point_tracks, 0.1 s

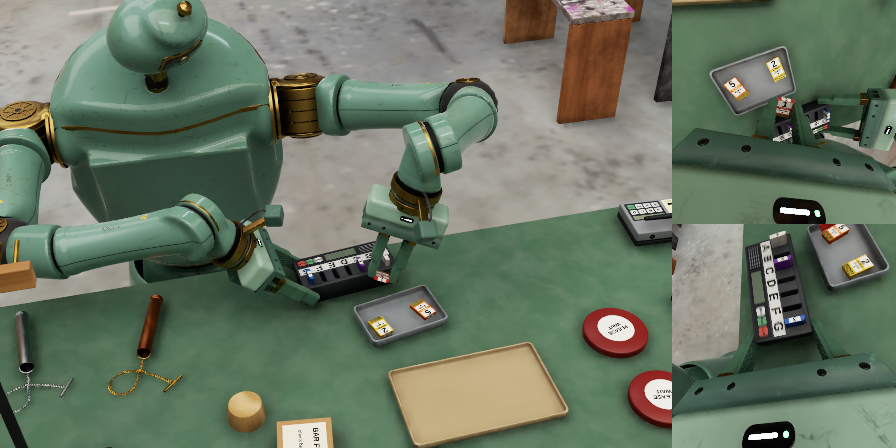R -51 86 1352, 70 39 59, 30 59 -75, 70. L 69 66 1273, -27 80 54, -96 -28 -6, 21. Camera 1801, -4 -77 -63
0: (241.2, 250.0, 1.281)
1: (293.6, 261.0, 1.386)
2: (309.9, 298.7, 1.319)
10: (409.7, 201.3, 1.208)
11: (369.6, 265.2, 1.271)
12: (396.8, 273.1, 1.274)

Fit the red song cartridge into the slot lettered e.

0: (241.2, 249.9, 1.281)
1: (294.6, 263.0, 1.382)
2: (308.9, 296.2, 1.322)
10: (413.0, 190.6, 1.235)
11: (368.3, 257.2, 1.279)
12: (380.3, 264.3, 1.277)
